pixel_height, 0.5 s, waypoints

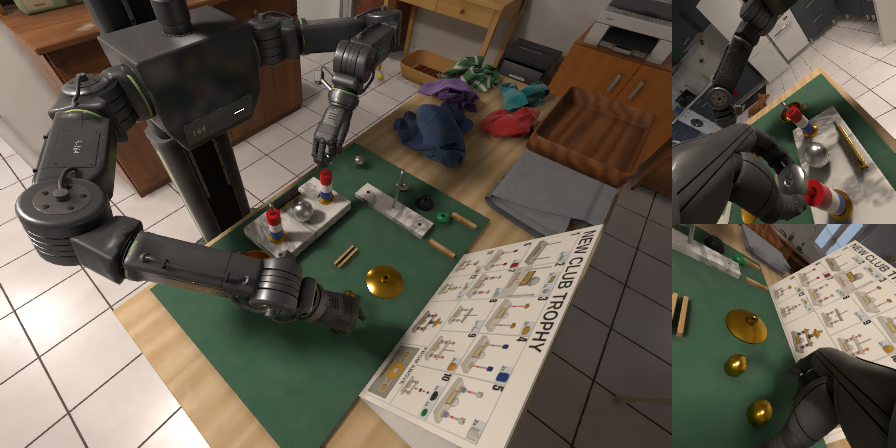R 23 596 222, 0 100 0, 100 0 6, 60, tips 13 -10 103, 13 89 104, 5 36 62, -8 34 55, -18 33 50. L -9 469 551, 0 100 -1, 45 0 89, 29, tips 13 -17 105, 20 -58 106, 5 -57 105, -8 -36 47, -19 -35 43. Base. Camera 657, 2 79 61, 100 -3 0

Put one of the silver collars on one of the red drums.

R337318061500500500477t500518502i500486501m500500500l500500500 L325160177500500500485t501489498i499506498m500507498r500501500l500500500 B500500500
